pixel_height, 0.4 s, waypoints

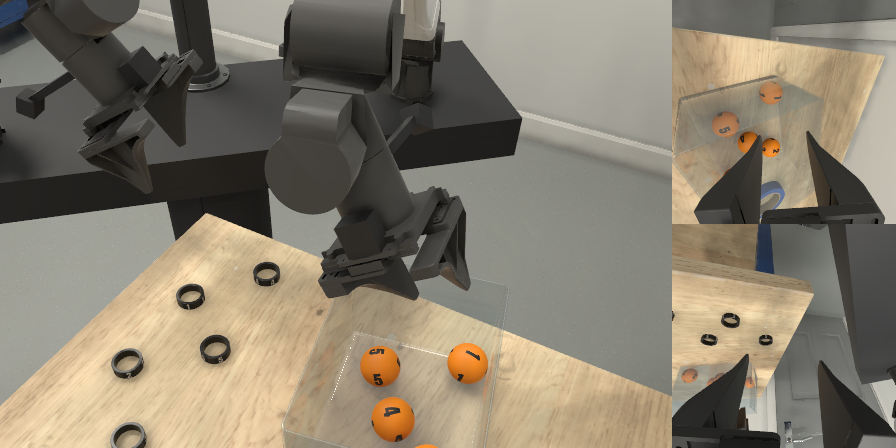R -197 440 596, 56 82 -7, 33 -14 93, 75. L 90 432 403, 42 84 -33, 83 -51 -23, 48. Camera 564, 0 67 74, 100 0 0

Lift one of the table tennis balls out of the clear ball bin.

L460342055523494511500
